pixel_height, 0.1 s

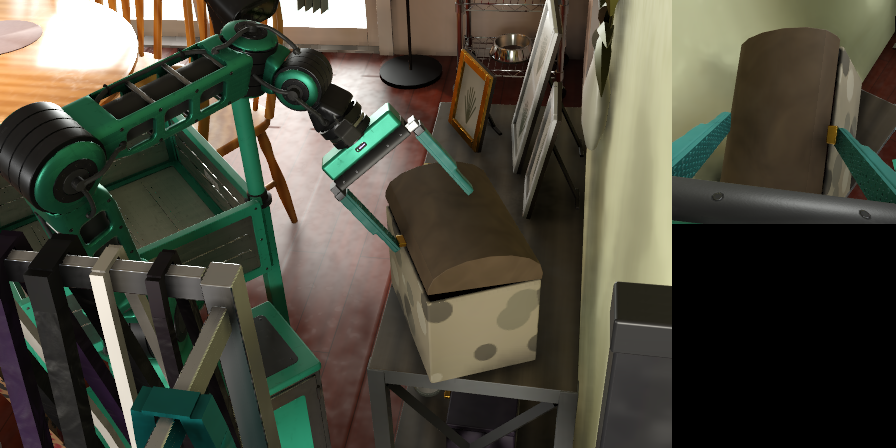R 59 820 1030, 60 77 -20, -80 57 -17, 128. Camera 1047, -6 62 78, 100 10 0

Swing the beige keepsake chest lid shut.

R427219218500500501500
